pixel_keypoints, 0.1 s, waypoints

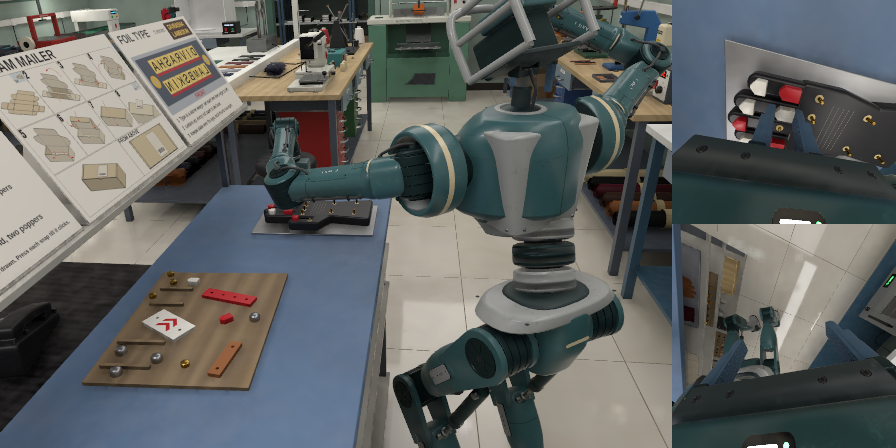R 524 -360 1464, 5 90 43, 90 -22 38, 110. L -125 -66 1552, 5 91 42, 99 2 -14, 25. Base. Camera 646, -5 -90 -43

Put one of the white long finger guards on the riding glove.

R698229500 L452403500465463499446463500 B500500500
